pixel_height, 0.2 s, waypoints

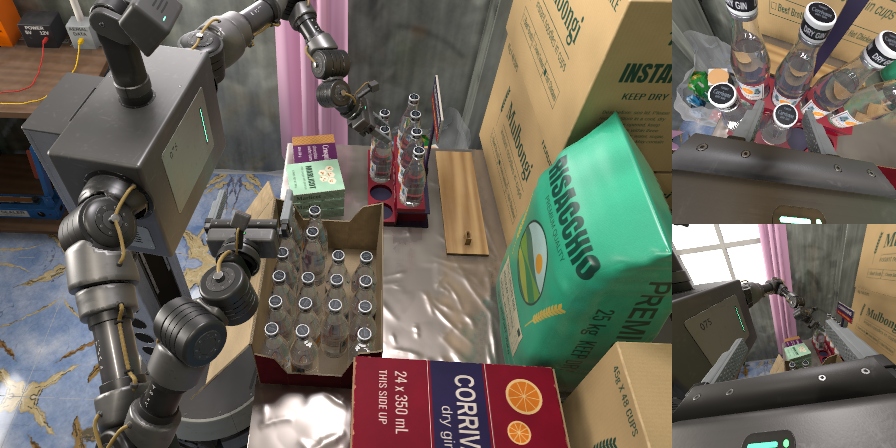R -131 727 648, 9 7 99, 99 -11 -8, 110. L 157 1079 1222, 73 68 5, 7 0 -100, 54. Base. Camera 1279, 1 78 63, 100 -1 0

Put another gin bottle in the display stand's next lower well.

R254197552 L384130205 B500500500
